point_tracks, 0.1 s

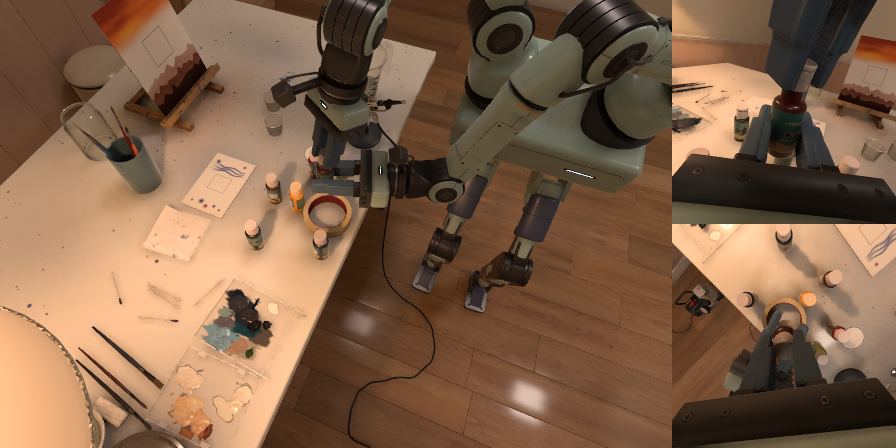R -17 -116 672, -18 59 78, -57 -71 41, 22. L -30 -84 725, -100 -3 2, 4 -86 51, 30. Camera 713, 0 -51 -86
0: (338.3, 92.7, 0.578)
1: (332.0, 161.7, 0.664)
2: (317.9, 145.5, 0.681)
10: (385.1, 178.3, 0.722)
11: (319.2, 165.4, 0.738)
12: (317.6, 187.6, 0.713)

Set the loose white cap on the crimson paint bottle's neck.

0: (325.3, 100.0, 0.573)
1: (329.8, 162.6, 0.668)
2: (318.0, 149.0, 0.682)
10: (385.3, 178.3, 0.723)
11: (319.4, 166.4, 0.737)
12: (317.9, 185.9, 0.714)
